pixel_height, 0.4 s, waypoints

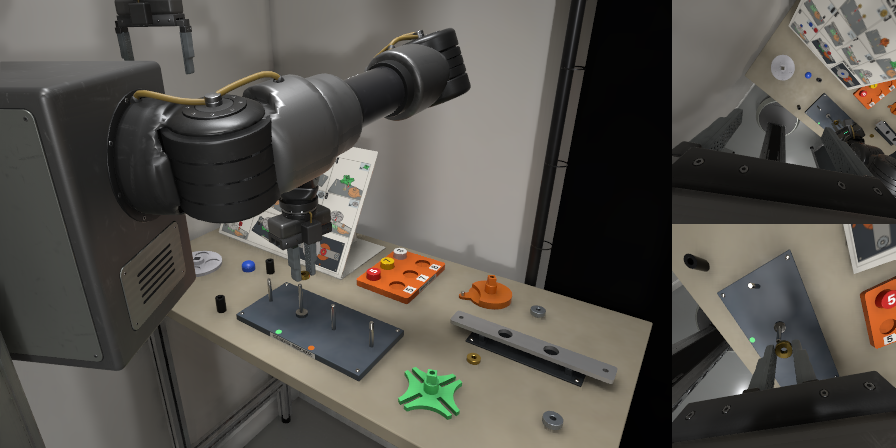R -73 472 800, 1 100 0, 77 -1 64, 23. L -341 115 972, 0 100 0, 99 0 -17, 110. Base. Camera 586, -1 42 91, 100 2 0

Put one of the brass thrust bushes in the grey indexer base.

R298273107500501500477 L159066470500500500500 B500500501
